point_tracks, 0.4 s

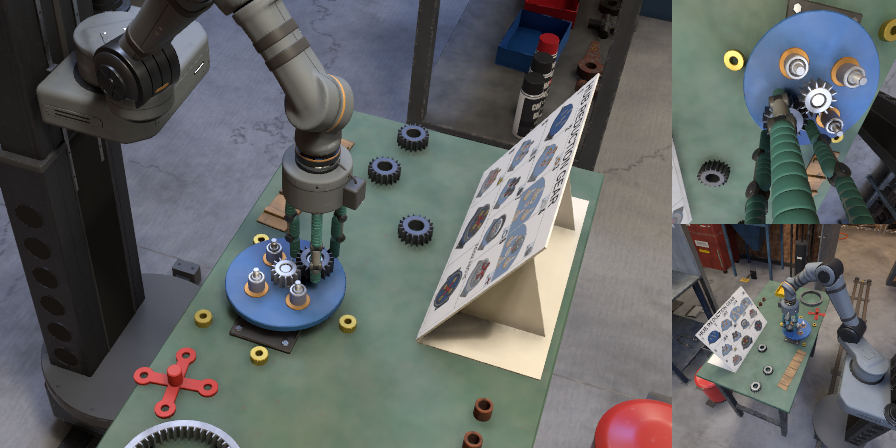R -32 52 1475, -3 72 69, -85 35 -40, 54. Base. Camera 1135, 3 -72 -70
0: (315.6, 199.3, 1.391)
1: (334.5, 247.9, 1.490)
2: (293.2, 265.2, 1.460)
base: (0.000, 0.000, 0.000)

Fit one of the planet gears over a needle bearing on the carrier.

0: (315.2, 200.4, 1.393)
1: (332.2, 249.7, 1.490)
2: (295.7, 265.1, 1.464)
